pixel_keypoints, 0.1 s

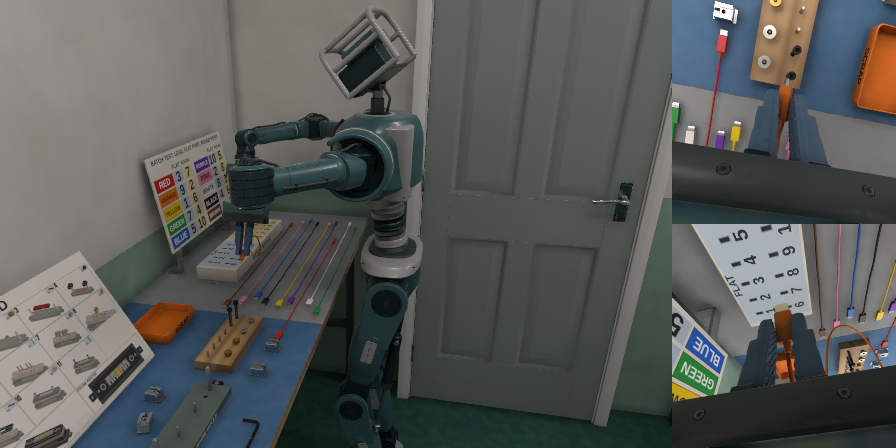R -313 -77 1610, -7 100 -2, 98 6 -19, 15. L -239 69 1240, -8 100 -1, -98 -8 20, 10. Base. Camera 711, 0 -93 -36

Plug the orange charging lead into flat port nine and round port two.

R407431514400483503406484504 L410469500403538499410539501 B500500500
